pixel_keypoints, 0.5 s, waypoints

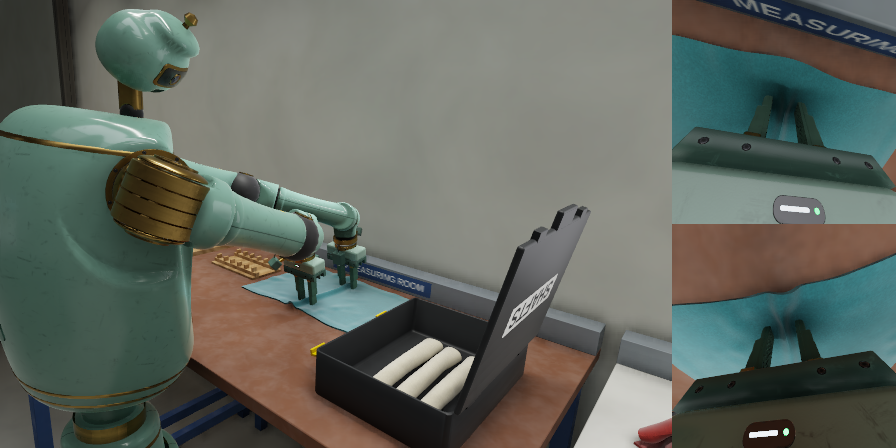R -78 199 1239, 6 93 37, -76 -19 62, 31. L 36 174 1361, 6 92 37, 76 20 -62, 32. Base. Camera 509, 4 -97 -24

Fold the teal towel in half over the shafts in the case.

R467551501476614503465607499 L509533502517590504505585500
